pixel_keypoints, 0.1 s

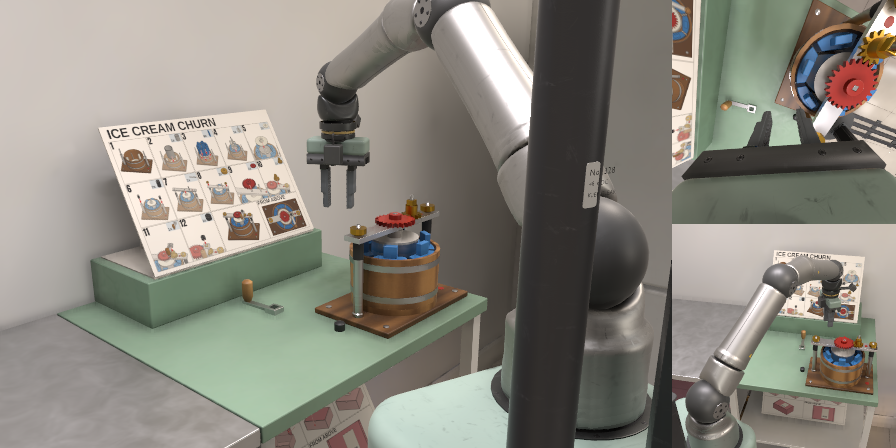R 5 -44 1259, 1 96 27, 96 6 -26, 35. Base. Camera 512, -1 -96 -27

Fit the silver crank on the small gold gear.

R480392498465486491496484505 B500500500
